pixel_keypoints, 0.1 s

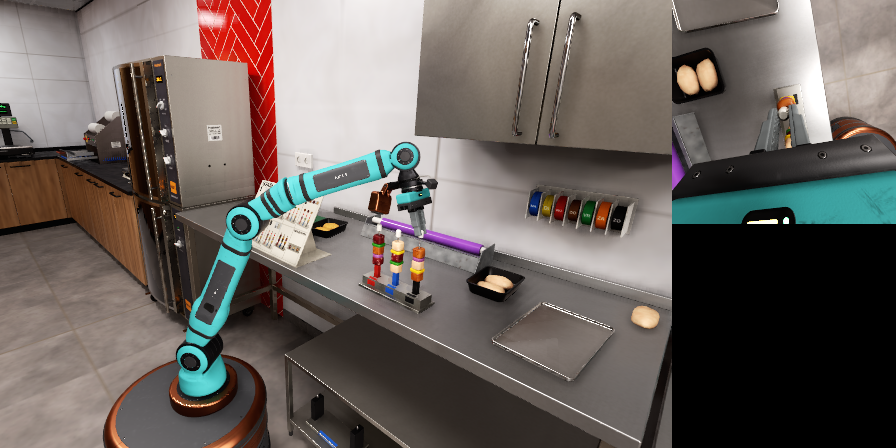R 251 21 1108, 21 97 8, -71 21 -67, 15. Base. Camera 602, 1 -95 -31

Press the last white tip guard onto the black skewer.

R575453502584511498580513507 B500500500
